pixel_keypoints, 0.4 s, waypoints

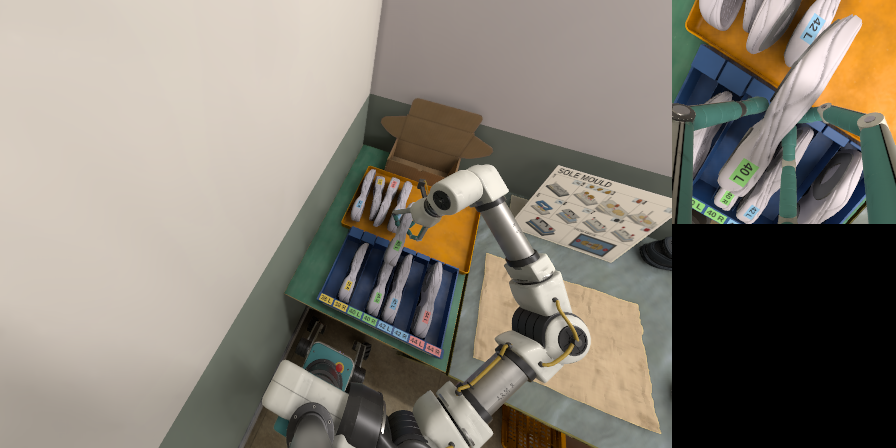R 237 10 769, -7 27 96, 92 38 -4, 21, tips 0 -25 199, 7 11 196, -7 11 196. Base. Camera 904, -1 -44 -90

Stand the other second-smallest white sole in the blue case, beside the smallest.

R549550437534555446541559446t500521494i488487494m511487494 B500500500
